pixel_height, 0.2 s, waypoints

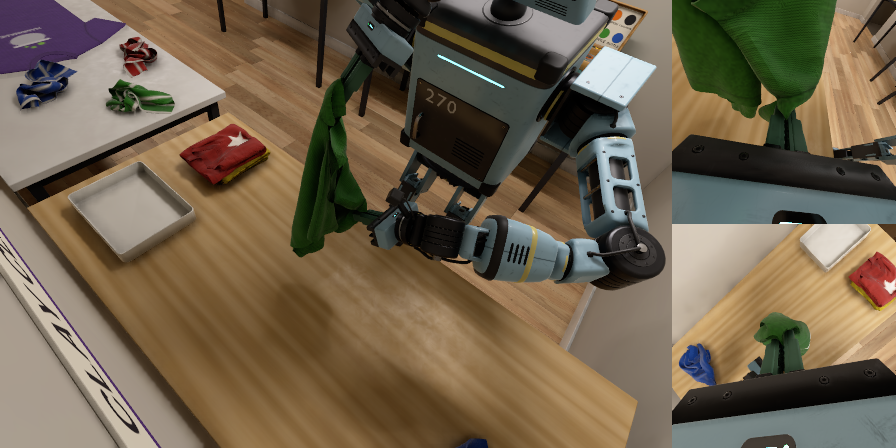R 42 326 538, -47 87 -16, -33 0 95, 4. L 114 610 518, -63 49 60, 69 0 73, 2. Base. Camera 844, 8 78 62, 100 -10 0

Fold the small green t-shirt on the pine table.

R338089516501491499497 L372213264500500500498 B500499500
